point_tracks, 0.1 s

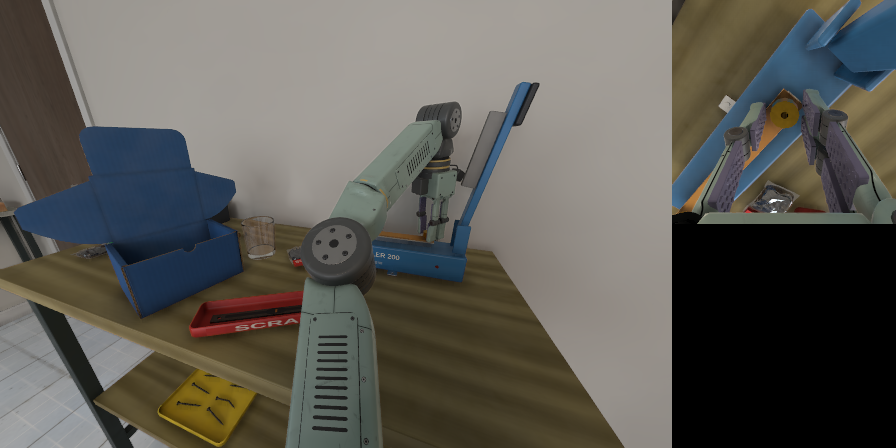R 231 14 559, 8 91 39, 36 34 -87, 34. Base. Camera 1388, 0 -94 -35
0: (431.8, 180.9, 0.512)
1: (420.2, 224.7, 0.582)
2: (435.8, 232.6, 0.536)
base: (0.000, 0.000, 0.000)

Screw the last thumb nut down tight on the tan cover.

0: (432.0, 180.9, 0.511)
1: (418.1, 225.5, 0.579)
2: (438.0, 231.7, 0.539)
